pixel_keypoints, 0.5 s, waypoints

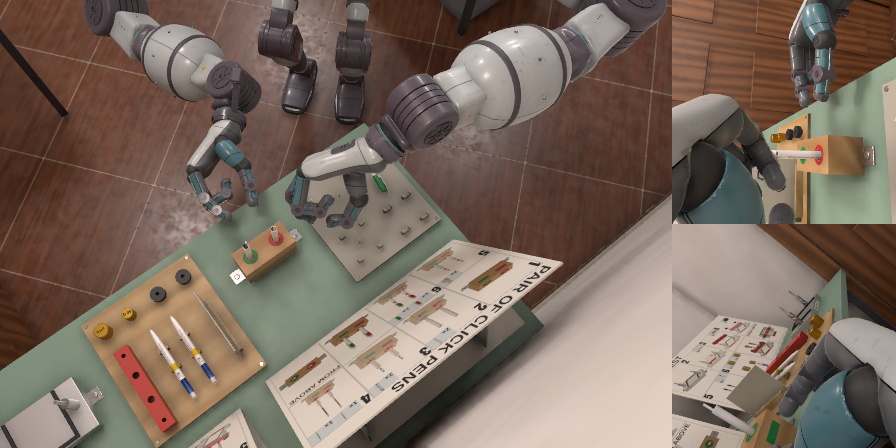R -177 -33 1061, 53 81 -24, -84 50 -19, 17, tips 21 32 154, 23 84 155, 9 54 93. L -26 3 974, -18 88 43, 98 18 2, 4, tips 24 -40 134, 27 -76 136, 8 -55 93. Base. Camera 1838, 0 -34 -94

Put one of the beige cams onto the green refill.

R369392500409464500393477501t500500500i499500500m500501500 L512454499519515546507518545t500500500i500500500m500500500 B500500500
